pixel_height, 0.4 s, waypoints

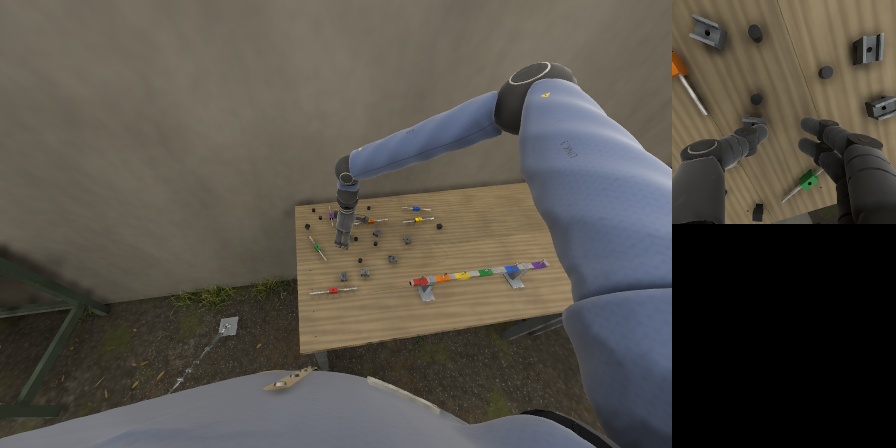R 39 777 570, 0 100 0, -31 0 -95, 40, tips 0 -32 176, 15 31 178, -15 31 178. Base. Camera 835, 0 77 64, 100 0 0

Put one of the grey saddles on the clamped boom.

R346229055500507500501t500500500i500500500m500500500 B500500500
